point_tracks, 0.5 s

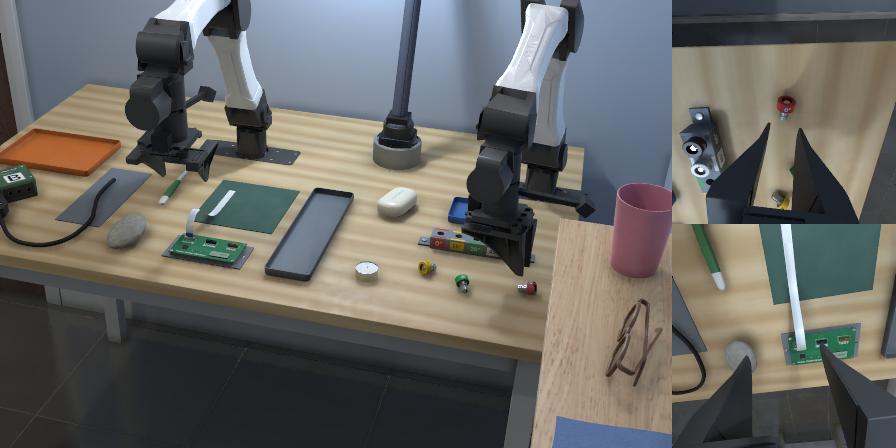R -263 -89 1567, -1 86 52, 98 12 -18, 75. L 302 66 1455, 3 89 45, -48 41 -78, 30. Camera 835, 2 -86 -50
0: (178.4, 108.0, 1.505)
1: (158.0, 168.6, 1.576)
2: (209.7, 174.7, 1.559)
10: (526.8, 196.6, 1.401)
11: (517.0, 270.9, 1.436)
12: (526.9, 257.3, 1.474)

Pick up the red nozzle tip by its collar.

10: (526.4, 212.2, 1.413)
11: (516.9, 285.6, 1.447)
12: (526.2, 271.7, 1.486)
